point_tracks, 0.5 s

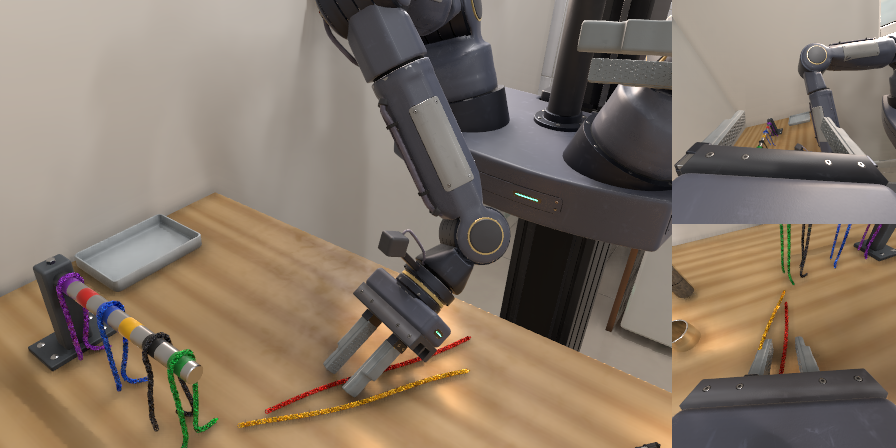R 11 174 668, -69 73 -6, -53 -44 72, 32. L 214 -135 461, -88 -19 44, 46 -4 89, 110. Camera 1313, 0 -85 -52
0: (413.7, 296.7, 0.675)
1: (356.5, 386.7, 0.649)
2: (332.3, 358.6, 0.686)
10: (782.5, 64.6, 0.408)
11: (603.4, 71.1, 0.519)
12: (596.4, 34.2, 0.404)

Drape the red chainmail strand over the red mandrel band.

0: (413.6, 296.1, 0.675)
1: (348.7, 377.1, 0.661)
2: (339.4, 366.3, 0.676)
10: (782.5, 64.7, 0.408)
11: (603.4, 71.3, 0.519)
12: (596.3, 34.3, 0.403)
